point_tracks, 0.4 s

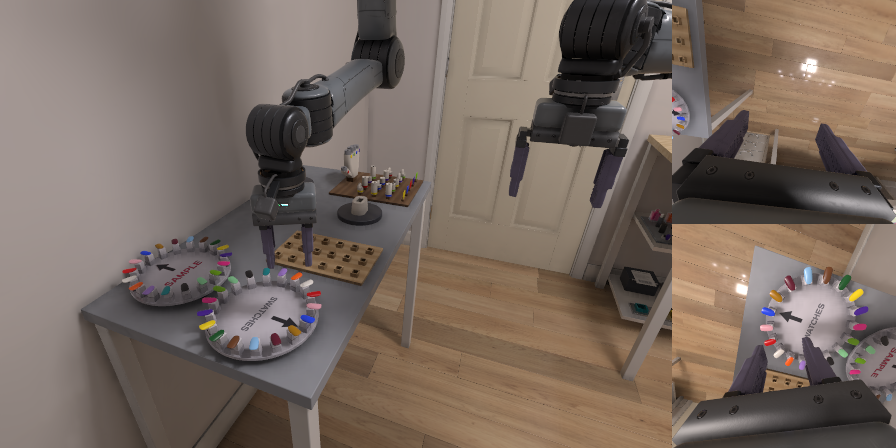R -77 55 611, 2 88 47, -100 5 -5, 50. L 312 -47 527, 2 88 47, 92 17 -36, 94. Base. Camera 477, -2 -88 -47
0: (282.5, 189.1, 0.555)
1: (310.0, 255.1, 0.613)
2: (267.4, 257.4, 0.609)
10: (578.0, 103.0, 0.471)
11: (600.4, 196.0, 0.507)
12: (510.1, 184.6, 0.548)
base: (0.000, 0.000, 0.000)

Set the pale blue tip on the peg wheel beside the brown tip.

done
